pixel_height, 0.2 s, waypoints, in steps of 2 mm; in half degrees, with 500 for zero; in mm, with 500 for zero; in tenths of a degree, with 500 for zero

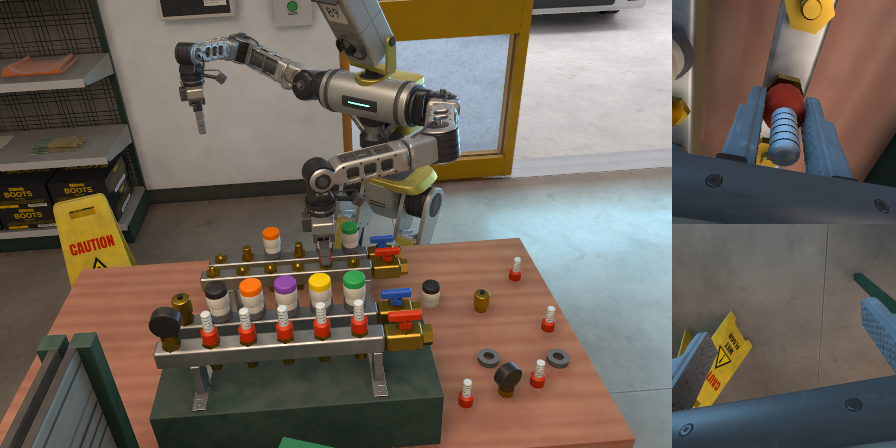R -443 661 1630, 0 100 0, 24 0 -97, 110. L -65 770 1066, 0 100 0, 7 0 -100, 28. Base. Camera 1759, -3 54 84, 100 5 0

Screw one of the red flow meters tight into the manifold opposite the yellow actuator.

R200121549 L324256493500500500490 B500500500
